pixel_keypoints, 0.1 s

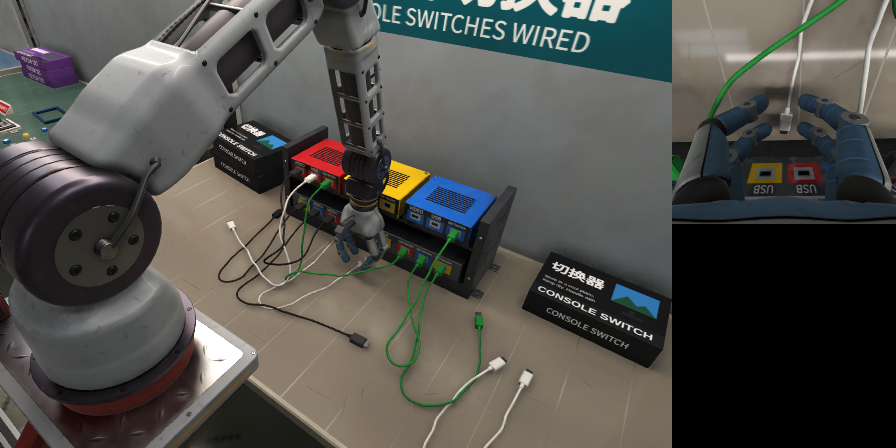R 56 78 978, -2 80 59, -80 -37 47, 32, tips 19 -24 146, 18 24 146, -18 24 146, -18 -23 146. Base. Camera 1481, 2 -80 -59

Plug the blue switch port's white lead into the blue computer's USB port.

R526488502533557500513543503t500500500i500500500m500499499r500501500 B500500500
